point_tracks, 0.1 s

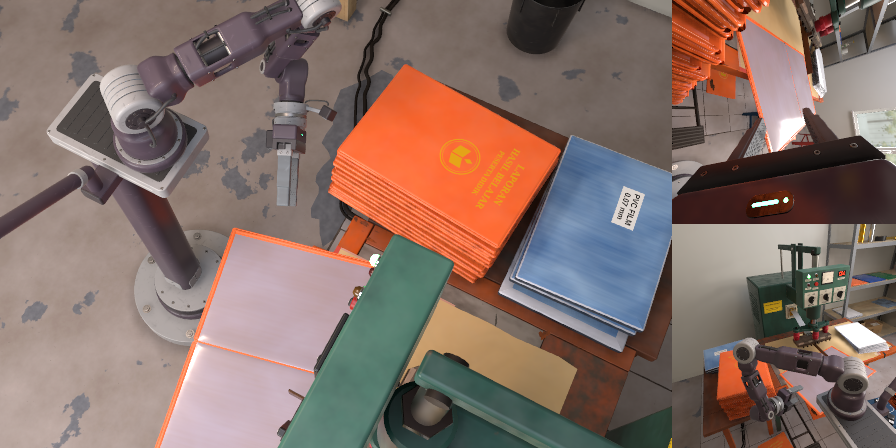R -97 -47 1430, -5 100 3, -12 2 -99, 64. Camera 2114, 0 -40 -92
0: (288.8, 138.4, 1.427)
1: (290.0, 199.3, 1.472)
2: (281.9, 198.8, 1.388)

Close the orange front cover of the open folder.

0: (290.4, 153.3, 1.475)
1: (291.2, 213.3, 1.507)
2: (285.0, 210.1, 1.427)
